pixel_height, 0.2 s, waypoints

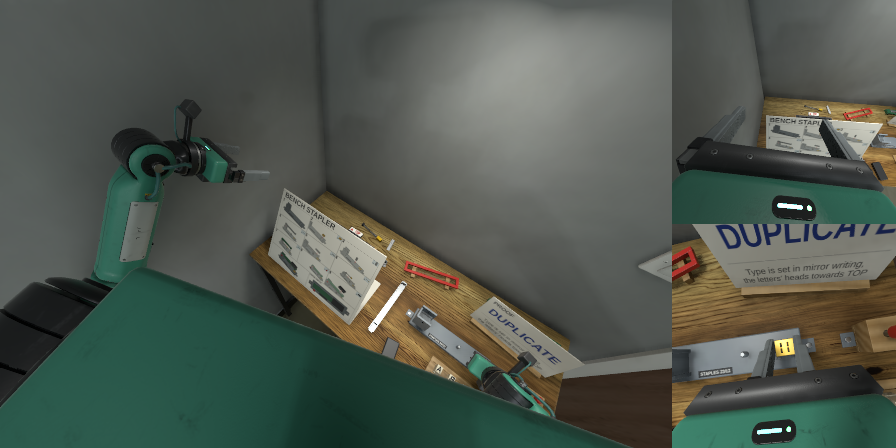R 436 792 91, 35 84 42, 77 0 -64, 27. L -213 362 463, 53 57 63, 73 9 -68, 110. Base. Camera 836, 0 80 60, 100 0 0

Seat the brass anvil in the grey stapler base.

R482361040499501500473 L248161474 B500500500
